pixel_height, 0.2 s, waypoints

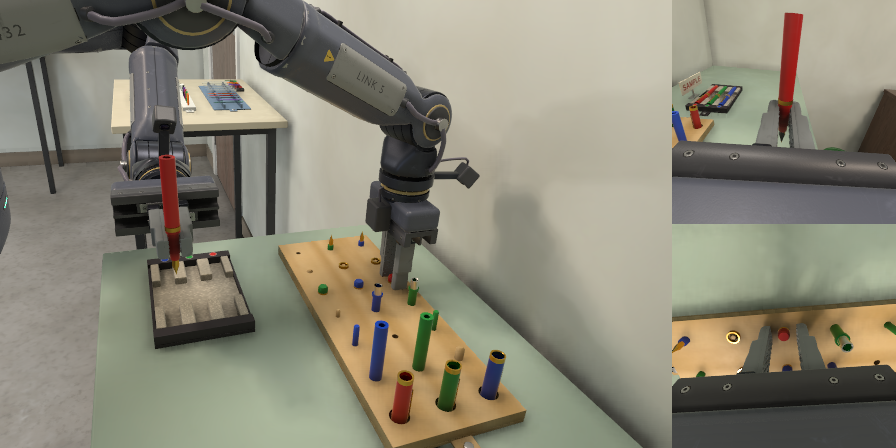R 103 362 610, 0 100 0, 36 0 -93, 26. L -143 238 437, 35 0 -93, -93 0 -35, 10. Base. Camera 374, 3 43 90, 100 -6 0

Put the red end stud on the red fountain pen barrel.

R393272014500501500474 L173243136500500499490 B500500500
